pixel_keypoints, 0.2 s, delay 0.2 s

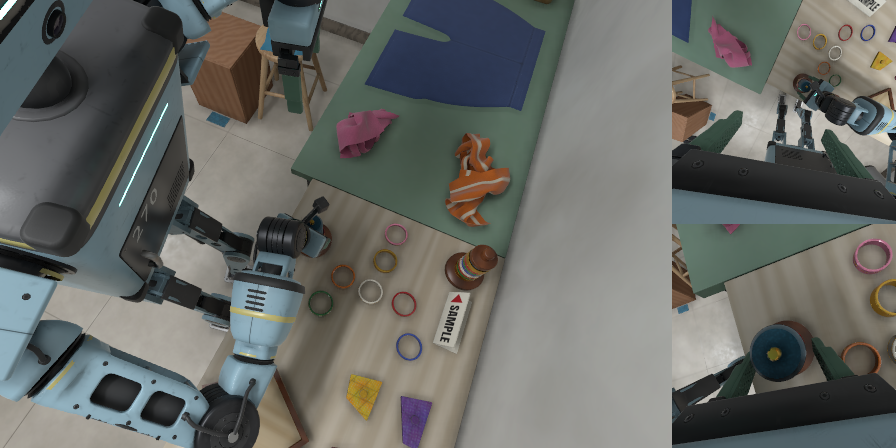R -60 23 833, 18 -1 98, 86 48 -16, 75. L -46 -220 506, -4 39 92, -18 90 -39, 110. Base. Camera 1641, 4 -39 -92

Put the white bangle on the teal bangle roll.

R446560443450534452482569448 L463152500 B500500500
